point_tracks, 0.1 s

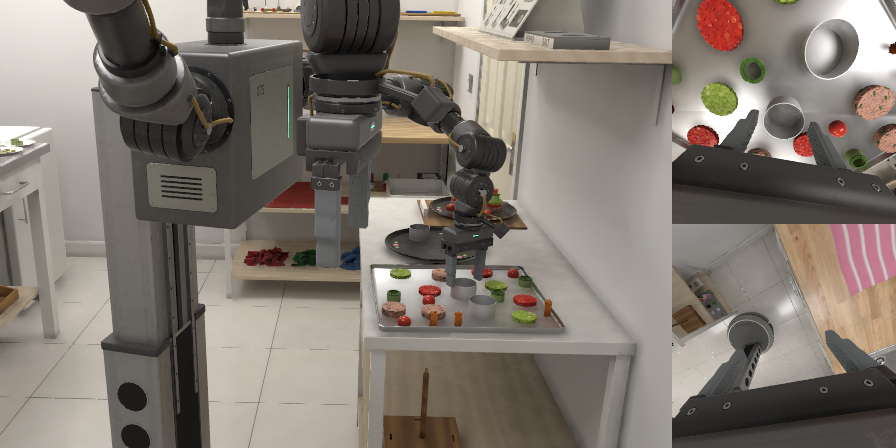R 8 9 692, -2 95 31, -25 29 -92, 110. L 288 120 1584, -1 95 31, -86 14 -49, 69. Base. Camera 1521, 2 -95 -30
0: (345.9, 109.6, 0.656)
1: (358.3, 213.8, 0.752)
2: (325.8, 254.4, 0.632)
10: (467.5, 225.7, 1.547)
11: (448.2, 280.4, 1.562)
12: (478.7, 273.2, 1.605)
base: (0.000, 0.000, 0.000)

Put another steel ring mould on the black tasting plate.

0: (346.2, 109.3, 0.656)
1: (358.6, 213.5, 0.753)
2: (326.2, 254.0, 0.633)
10: (466.9, 232.2, 1.552)
11: (448.2, 286.4, 1.568)
12: (477.7, 279.3, 1.610)
